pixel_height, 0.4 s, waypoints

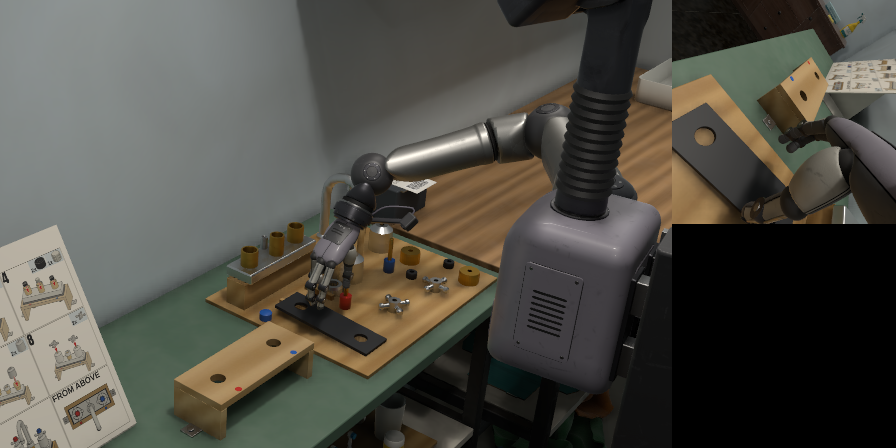R 53 852 1460, -3 100 4, -59 1 -81, 68, tips 13 -1 105, 20 80 105, 5 79 105, -9 34 55. Base. Camera 928, 3 45 89, 100 -7 0

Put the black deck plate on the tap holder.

R330304050501500501501t500500500i500500500m500500500r500500501 B500500500
